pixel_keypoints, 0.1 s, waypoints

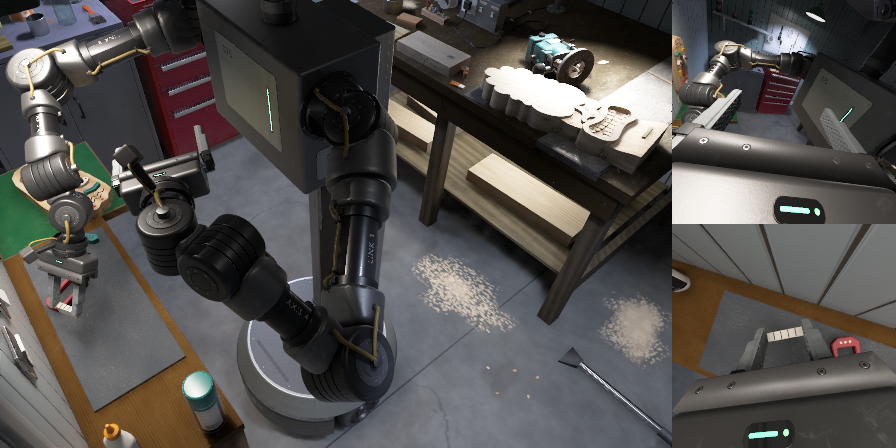R -572 172 1108, -20 94 26, -94 -26 23, 48. L -267 -119 798, -30 -65 70, 95 -30 12, 110. Base. Camera 1056, 0 -68 -74

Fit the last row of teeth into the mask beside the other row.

R230493551228573553214554560 L331454500 B500500500
